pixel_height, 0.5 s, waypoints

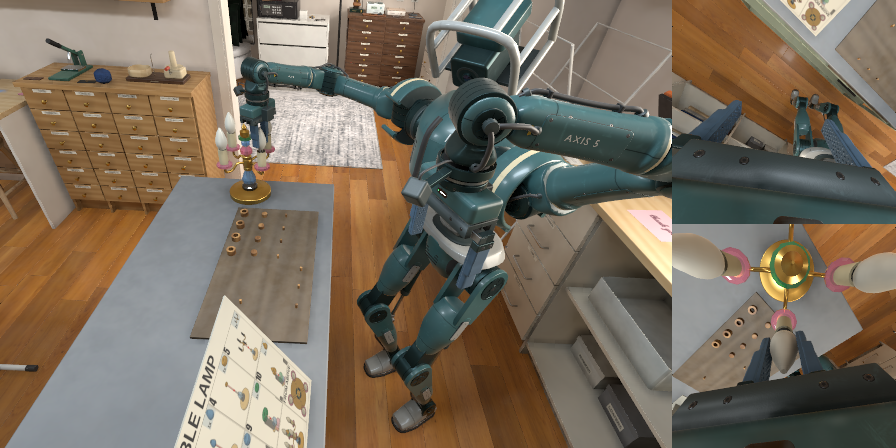R -203 527 1063, 0 100 0, 47 0 88, 32. L 170 362 406, 0 100 0, -40 0 92, 110. Base. Camera 763, 3 62 79, 100 -5 0

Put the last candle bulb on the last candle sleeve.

R259141234500551500468 L438250402 B500500500
